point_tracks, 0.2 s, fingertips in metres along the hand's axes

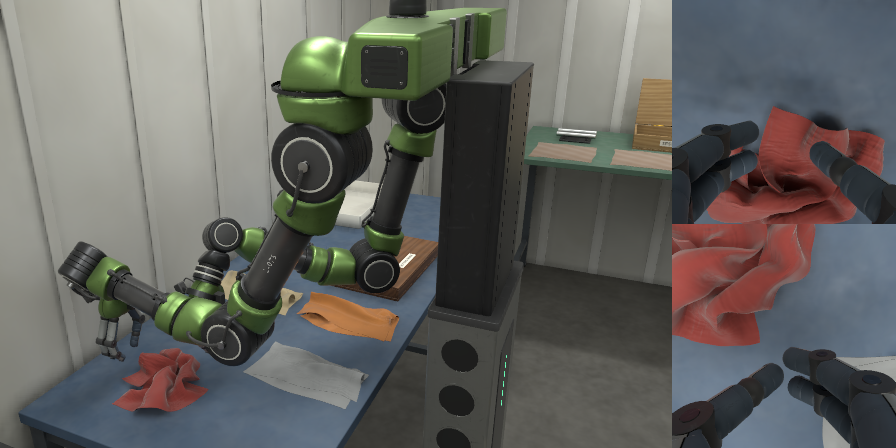R -266 255 1326, 2 92 39, 47 -35 81, 1, tips 0 -9 145, 12 8 147, -12 9 147. L -455 265 1346, 1 93 37, 39 -34 86, 36, tips 0 27 146, 12 -26 147, -12 -26 147. Base. Camera 1690, -1 -93 -38
0: (204.5, 293.6, 1.279)
1: (206.9, 345.5, 1.318)
2: (213.1, 340.6, 1.334)
3 thumb: (0.000, -0.009, 0.145)
4 index: (0.012, 0.008, 0.147)
5 middle: (-0.012, 0.009, 0.147)
10: (116.5, 296.5, 1.302)
11: (132.9, 339.3, 1.370)
12: (115.3, 352.6, 1.322)
13 thumb: (0.000, 0.027, 0.146)
14 index: (0.012, -0.026, 0.147)
15 middle: (-0.012, -0.026, 0.147)
base: (0.000, 0.000, 0.000)

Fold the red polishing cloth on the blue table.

0: (198.3, 302.2, 1.268)
1: (200.8, 354.3, 1.306)
2: (206.9, 349.4, 1.323)
3 thumb: (0.000, -0.005, 0.145)
4 index: (0.012, 0.004, 0.147)
5 middle: (-0.012, 0.005, 0.146)
10: (118.9, 301.2, 1.306)
11: (133.3, 344.8, 1.370)
12: (118.8, 355.8, 1.330)
13 thumb: (0.000, 0.022, 0.146)
14 index: (0.012, -0.020, 0.147)
15 middle: (-0.012, -0.020, 0.147)
